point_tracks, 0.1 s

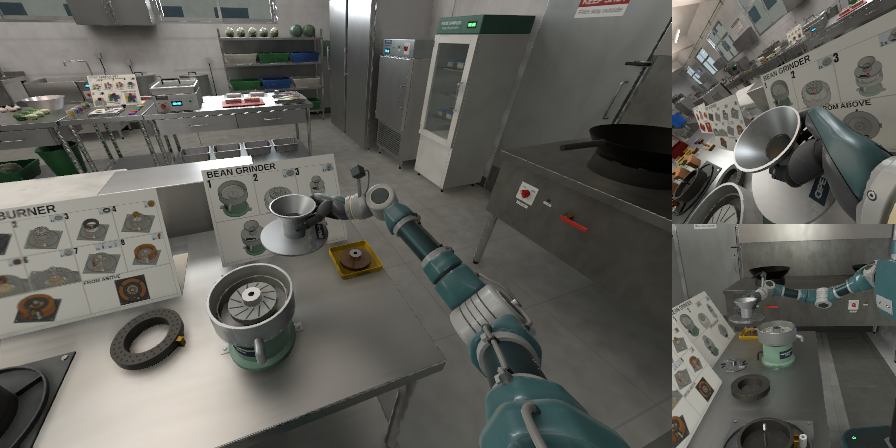R -101 -9 684, -83 54 -12, -43 -51 74, 49, tips 15 18 124, 20 82 125, 4 82 125, -13 79 122, -26 81 109. Base. Camera 597, 0 -82 -57
0: (334.7, 194.7, 0.698)
1: (299.9, 226.7, 0.658)
2: (291.0, 213.1, 0.709)
3: (0.015, 0.018, 0.124)
4: (0.020, 0.082, 0.125)
5: (0.004, 0.082, 0.125)
6: (-0.013, 0.079, 0.122)
7: (-0.026, 0.081, 0.109)
base: (0.000, 0.000, 0.000)

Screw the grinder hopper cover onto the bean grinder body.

0: (323.8, 186.2, 0.671)
1: (292.9, 221.8, 0.622)
2: (281.1, 212.0, 0.658)
3: (0.019, 0.052, 0.114)
4: (0.020, 0.059, 0.122)
5: (0.004, 0.072, 0.124)
6: (-0.013, 0.076, 0.121)
7: (-0.028, 0.080, 0.109)
